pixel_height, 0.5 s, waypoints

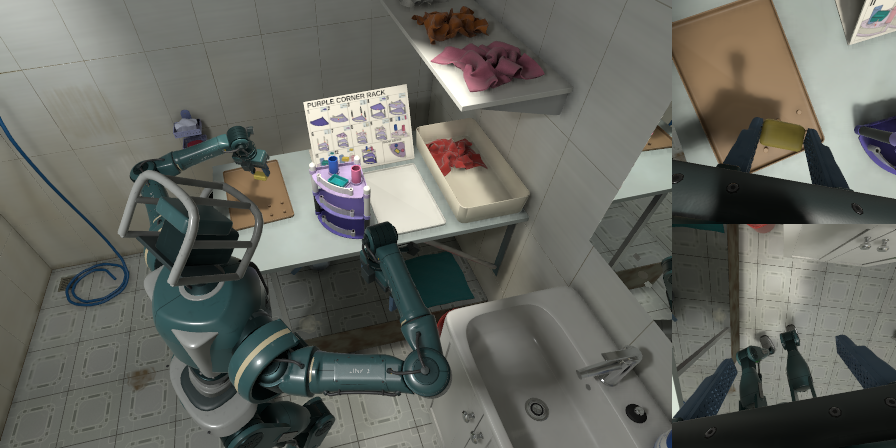R 57 938 619, 0 100 0, 51 0 -86, 110. L -329 983 1163, 11 94 32, 95 -1 -31, 47. Base. Camera 1165, -4 74 67, 100 6 0

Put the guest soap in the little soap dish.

R378288227 L296156289500519500491 B500500500
